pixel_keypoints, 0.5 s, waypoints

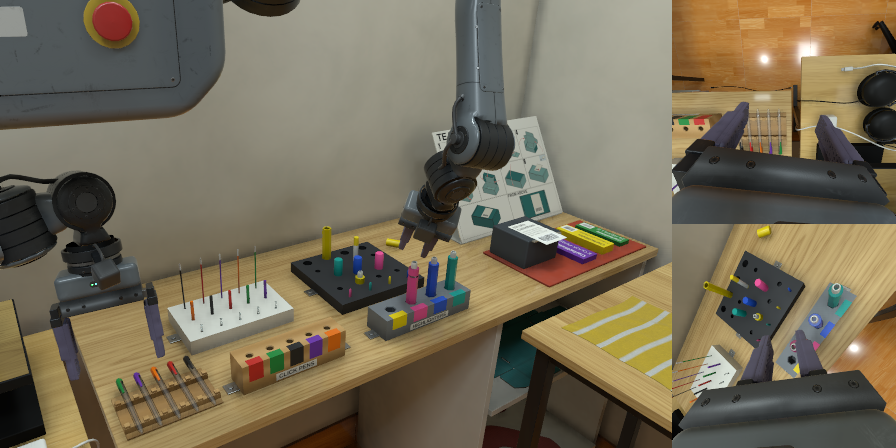R 150 39 1051, -15 55 82, 94 35 -6, 33. L -285 172 719, 13 97 22, -93 20 -32, 94. Base. Camera 624, 2 -91 -40

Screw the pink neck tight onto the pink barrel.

R588460533566545488587532518 L262565500 B500500500
